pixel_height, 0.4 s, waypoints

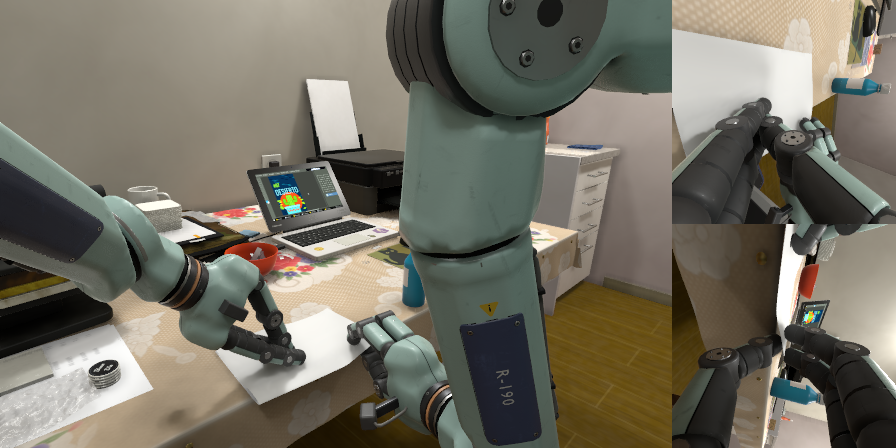R 48 346 535, -40 15 91, -17 -98 9, 0, tips 0 -12 178, 15 9 177, -15 9 177. L -62 317 515, 57 64 51, 48 -77 43, 0, tips 0 -24 175, 15 -25 191, -15 -25 191. Camera 362, 0 29 96, 100 -1 0

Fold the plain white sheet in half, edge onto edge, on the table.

R361328041528492467500t500501497i500500500m500499500 L291332044500500500500t500482488i500518497m500515497
